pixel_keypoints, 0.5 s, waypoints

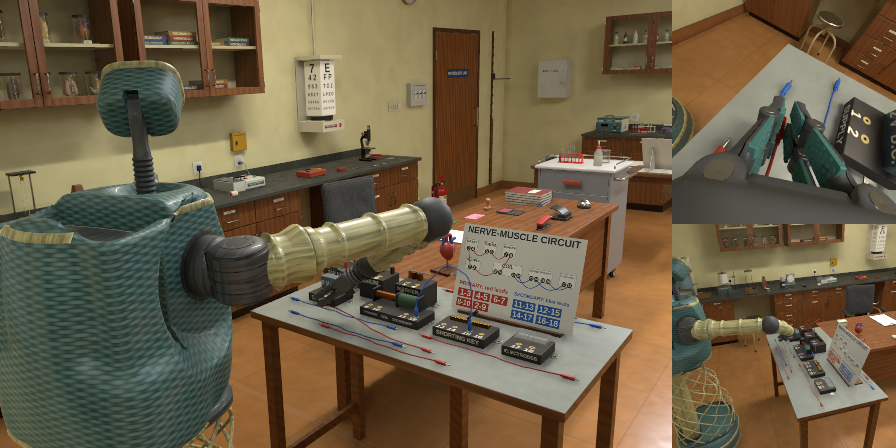R -48 257 2057, -71 54 45, 39 -24 89, 11. Base. Camera 817, -4 -97 -24

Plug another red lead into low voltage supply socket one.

R485546529464588510464585506 B500500500
